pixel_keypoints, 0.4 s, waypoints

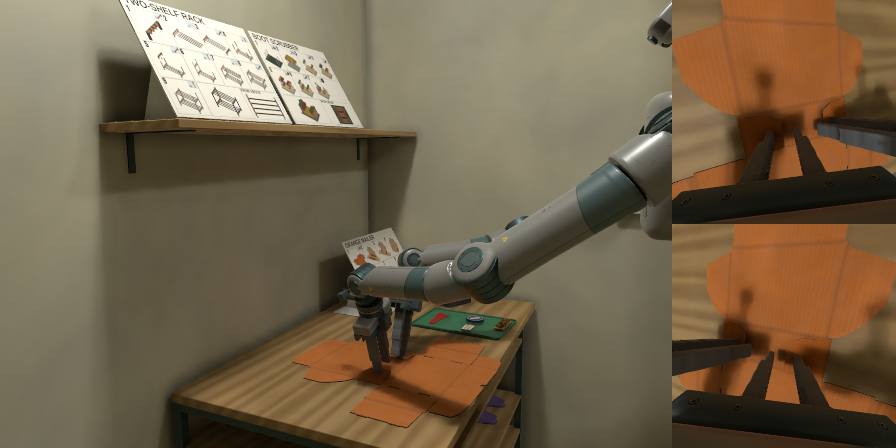R 176 358 1530, -16 97 -16, 50 22 84, 36. L 122 370 1448, 20 89 40, 49 -45 75, 36. Base. Camera 1412, -2 -99 -13

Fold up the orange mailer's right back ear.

R572586494562649493571651498 L542611485554658486545677486 B500500500
